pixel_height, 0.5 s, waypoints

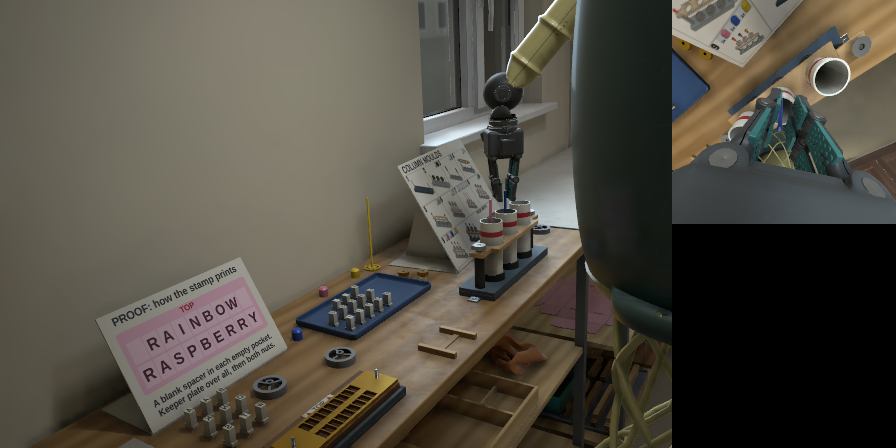R 366 359 1425, 0 100 0, 100 0 0, 17. Camera 558, -2 27 96, 100 8 0

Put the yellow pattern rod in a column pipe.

R478169253499509500502
